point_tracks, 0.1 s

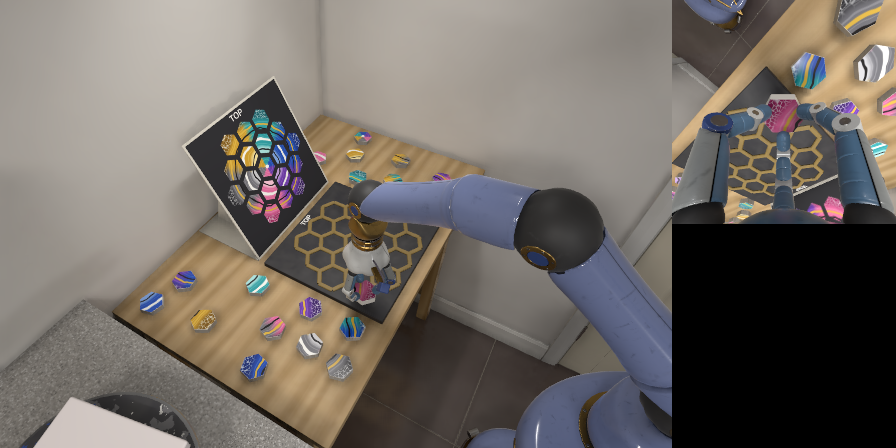R 59 133 964, 1 69 73, -98 -15 15, 34, tips 0 -25 147, 22 12 147, -22 12 147. Base. Camera 892, -1 -67 -74
0: (365.3, 249.3, 0.877)
1: (375.6, 287.8, 0.960)
2: (350.5, 283.5, 0.968)
3: (0.000, -0.025, 0.147)
4: (0.022, 0.012, 0.147)
5: (-0.022, 0.012, 0.147)
base: (0.000, 0.000, 0.000)

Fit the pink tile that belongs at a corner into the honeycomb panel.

0: (378.4, 234.2, 0.903)
1: (382.7, 275.2, 0.982)
2: (367.6, 266.8, 0.998)
3: (0.000, -0.014, 0.143)
4: (0.006, 0.003, 0.140)
5: (-0.006, 0.003, 0.140)
